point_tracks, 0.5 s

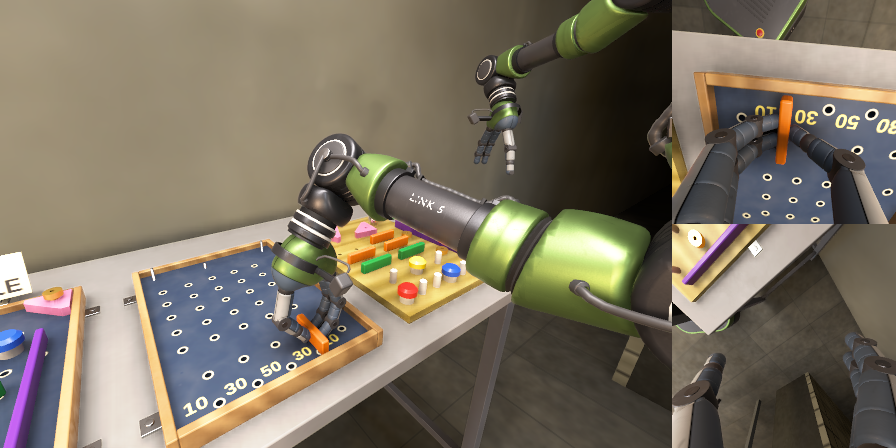R 421 -161 834, 0 93 36, -5 -36 93, 126, tips 0 -75 146, 12 74 147, -12 74 147. L -36 155 461, 5 92 40, -81 27 -52, 6, tips 0 11 144, 12 -12 146, -12 -12 146. Base. Camera 336, 0 -93 -36
0: (501.9, 114.7, 0.791)
1: (508.9, 167.7, 0.766)
2: (480.0, 157.8, 0.902)
3: (0.000, -0.075, 0.146)
4: (0.012, 0.074, 0.147)
5: (-0.012, 0.074, 0.147)
10: (303.5, 257.0, 0.414)
11: (302.9, 332.1, 0.455)
12: (318.0, 324.4, 0.468)
13: (0.000, 0.011, 0.144)
14: (0.012, -0.012, 0.146)
15: (-0.012, -0.012, 0.146)
base: (0.000, 0.000, 0.000)

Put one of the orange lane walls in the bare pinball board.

0: (502.2, 114.6, 0.791)
1: (509.2, 167.6, 0.766)
2: (480.3, 157.8, 0.902)
10: (304.5, 268.1, 0.419)
11: (305.7, 340.4, 0.462)
12: (317.2, 334.3, 0.472)
13: (0.000, -0.008, 0.135)
14: (0.012, 0.005, 0.138)
15: (-0.012, 0.005, 0.138)
